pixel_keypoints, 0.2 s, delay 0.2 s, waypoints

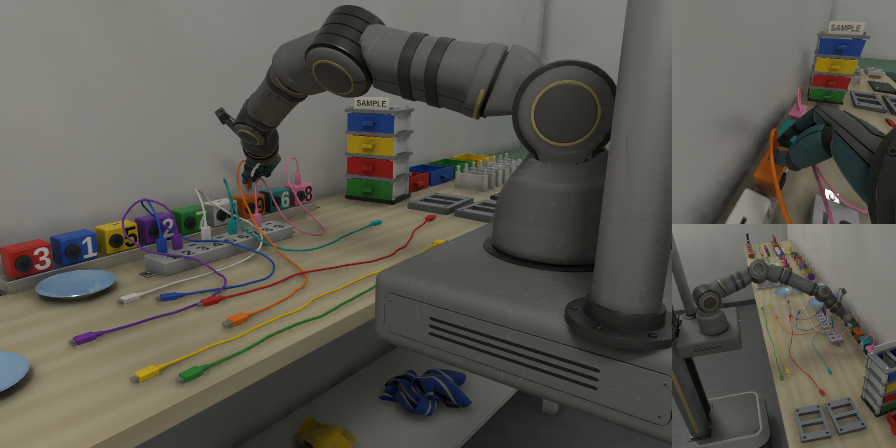R -172 -92 1194, -52 60 61, 64 -20 74, 3, tips 13 28 104, 13 50 106, 5 37 56. Base. Camera 326, 0 -96 -26

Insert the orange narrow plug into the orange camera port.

R437369500410434504417433500t501507498i501494498m500500500 B500500500
